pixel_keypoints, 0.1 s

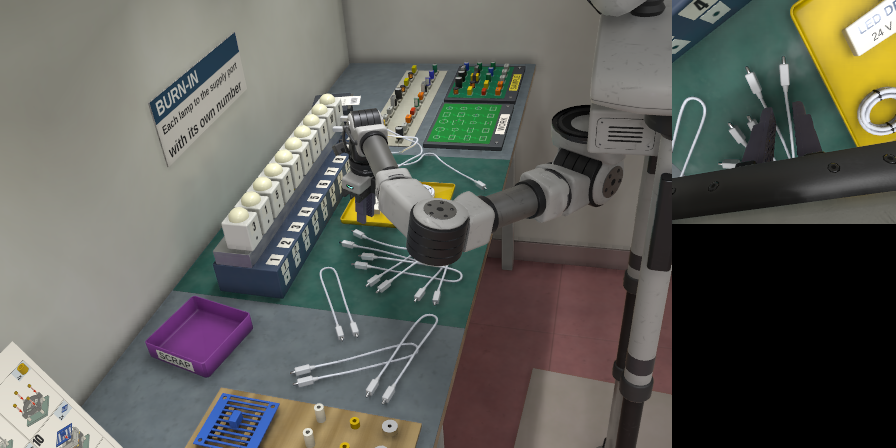R 65 -22 1549, 3 78 62, 60 -51 62, 20. Base. Camera 926, -13 -82 -56

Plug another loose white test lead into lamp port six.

R517418518511490520522477518 B500500500
